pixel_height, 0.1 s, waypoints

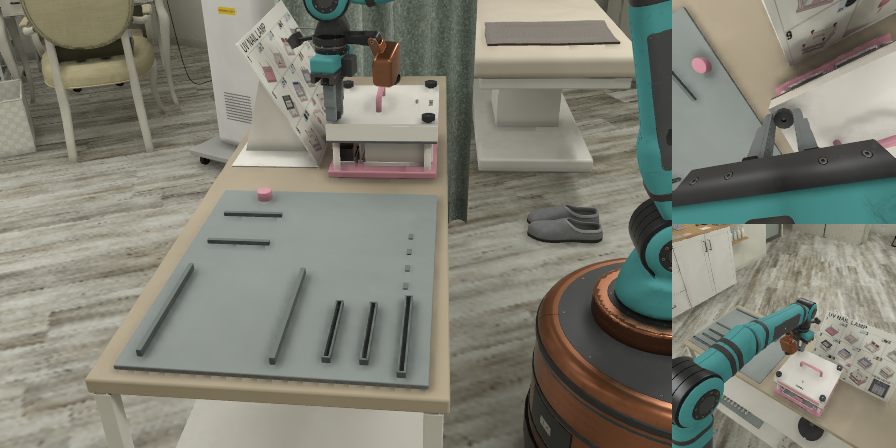R -26 471 1307, 0 100 0, 36 0 93, 26. Camera 610, -2 48 87, 100 5 0

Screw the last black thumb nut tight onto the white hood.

R334111138500545500474
